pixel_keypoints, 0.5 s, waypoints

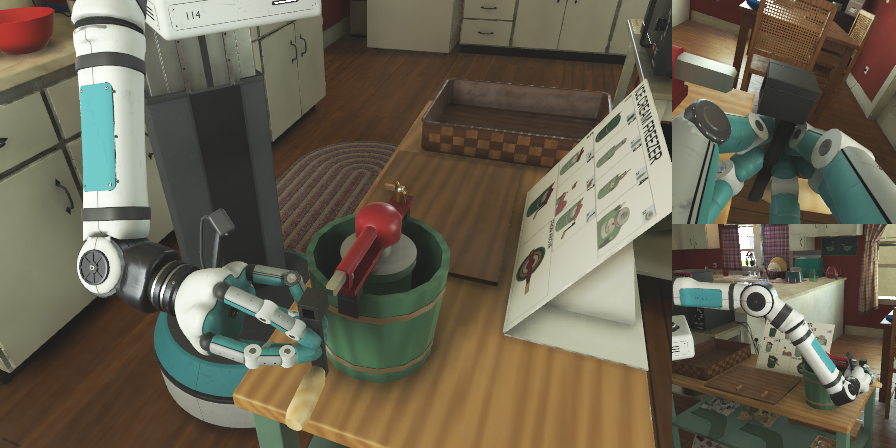R -30 122 518, 91 30 -30, -37 90 -24, 9, tips 0 -21 146, 8 -2 148, 7 8 148, -3 5 150, -18 -8 146. Camera 572, -4 -82 -57

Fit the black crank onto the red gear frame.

R377613502479649503466696500t502514493i478502486m484479482r515473479l516520486
